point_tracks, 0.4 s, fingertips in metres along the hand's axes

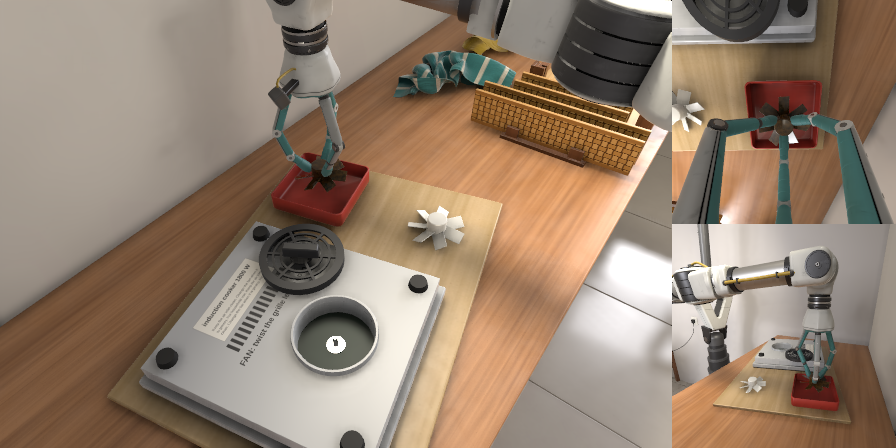R -27 -97 762, 6 69 72, -56 -57 60, 23, tips 0 -18 198, 15 9 198, -16 9 198. Camera 553, -6 -69 -72
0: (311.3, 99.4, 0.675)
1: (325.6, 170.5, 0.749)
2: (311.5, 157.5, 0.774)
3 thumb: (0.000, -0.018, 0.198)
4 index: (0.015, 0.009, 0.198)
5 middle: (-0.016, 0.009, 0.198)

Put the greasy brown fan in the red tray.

0: (311.6, 104.8, 0.680)
1: (323.2, 172.6, 0.758)
2: (314.0, 164.0, 0.775)
3 thumb: (0.000, -0.001, 0.193)
4 index: (-0.011, -0.004, 0.187)
5 middle: (0.010, -0.005, 0.187)
